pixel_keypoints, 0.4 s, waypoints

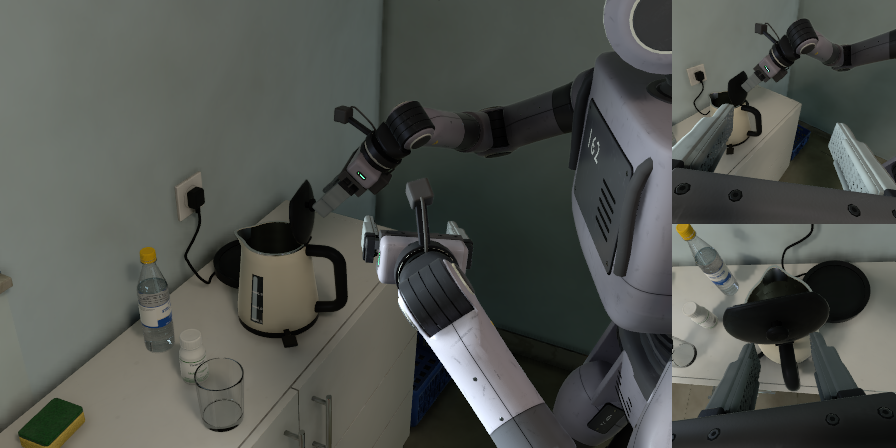R -14 -43 1346, -63 55 55, 28 -50 82, 50. L 93 10 973, -3 -30 95, 100 7 6, 94. Camera 916, 1 -86 -51

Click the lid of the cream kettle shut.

R500397511452474510465447510 L586561500
